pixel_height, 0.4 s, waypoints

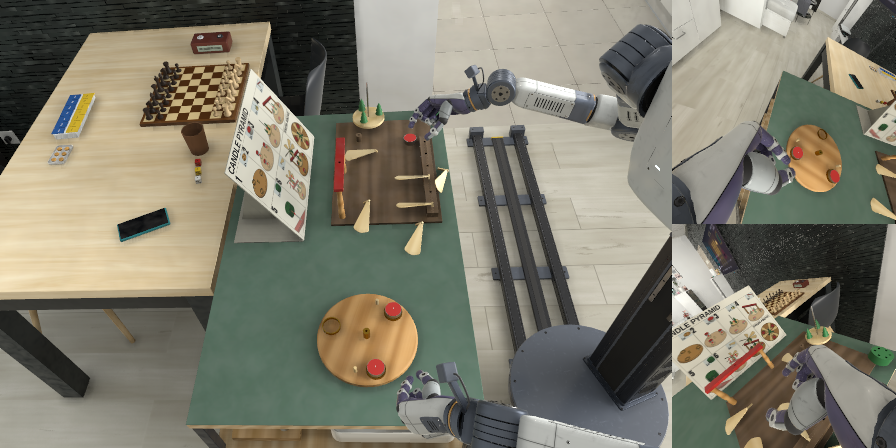R 145 898 1059, -67 57 -48, -52 10 85, 34, tips 15 13 124, 15 81 125, 6 44 74, -10 40 66, -21 39 60. L 65 890 375, 0 57 82, 87 -41 28, 0, tips 15 -37 124, 16 -57 126, 6 -44 74, -10 -40 66, -22 -39 59. Base. Camera 1084, -7 77 64, 100 9 0

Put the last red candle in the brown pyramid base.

R423120104517529486501t500500500i500500500m500500499r500500500l500500500 L415379194500500500500t500500500i500500500m500500500r500500500l500500500 B500500500
